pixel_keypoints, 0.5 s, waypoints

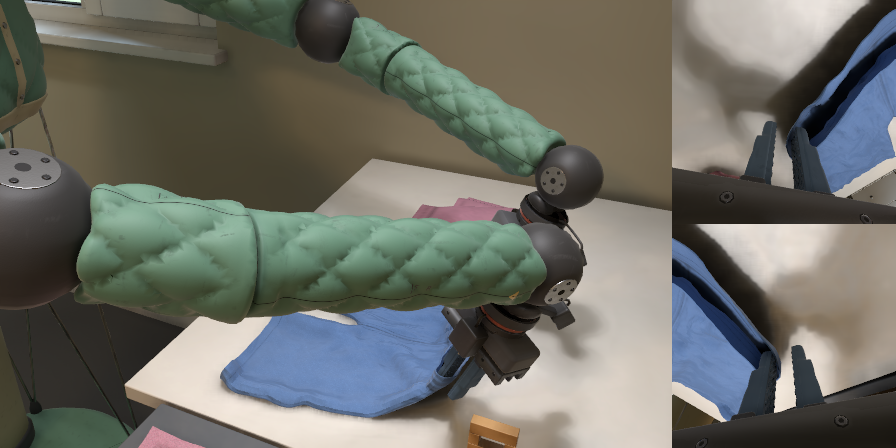R 146 197 811, -34 74 58, 45 67 -59, 17. L 248 91 1007, -34 74 57, -93 -18 -33, 17. Base. Camera 622, 0 -88 -47

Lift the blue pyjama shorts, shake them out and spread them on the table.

R662639501 L697501501 B500500500
